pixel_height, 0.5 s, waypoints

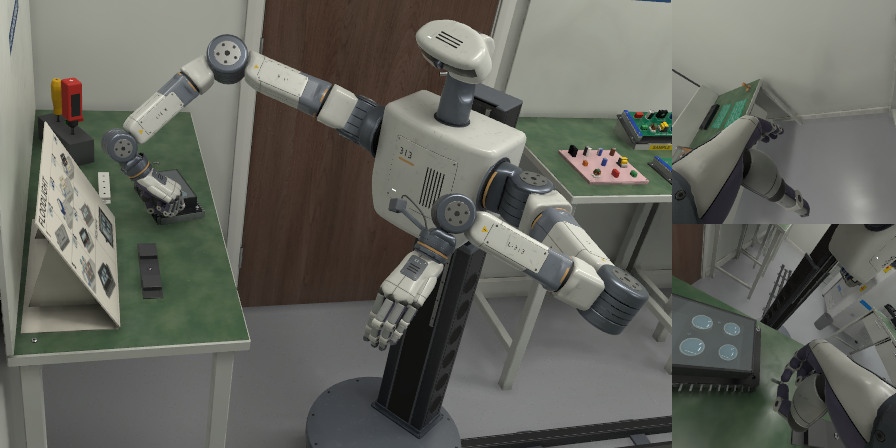R -266 1086 1669, 0 100 3, 100 0 6, 0, tips 18 36 106, 19 54 108, 7 45 64, -10 42 58, -22 41 52. L 225 885 1108, 0 100 0, 64 0 77, 96, tips 15 12 123, 21 -106 124, 4 -106 125, -13 -107 122, -28 -104 102. Base. Camera 1130, 8 53 84, 99 -14 0

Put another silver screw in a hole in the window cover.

R164210054477555505500t500503498i501497497m500500500r500500500l500500500 L389321246500500500500 B500500500
